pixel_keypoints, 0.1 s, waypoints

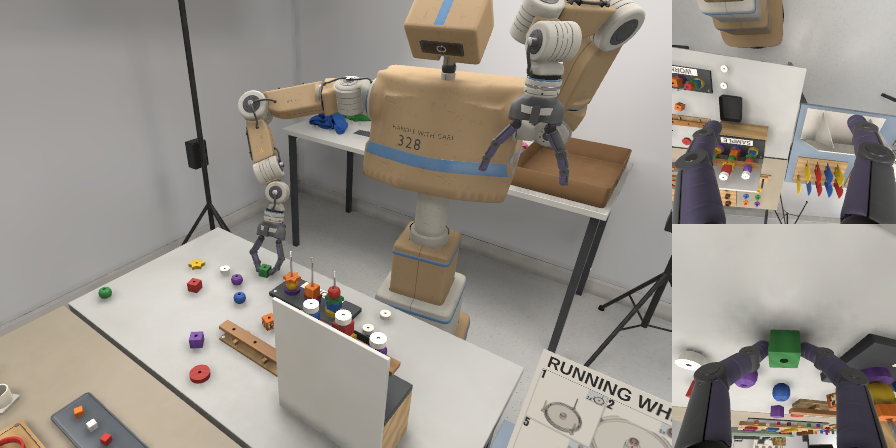R -215 136 1399, -17 98 9, 93 19 -32, 27, tips 0 -22 146, 0 22 147. L 363 -103 893, -3 88 47, 90 23 -38, 126, tips 0 75 146, 0 -74 147. Base. Camera 1630, 1 -87 -49

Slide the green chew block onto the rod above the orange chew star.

R435507500424563498433567502t500514494i500479491 L698328500725430500646410500 B500501500
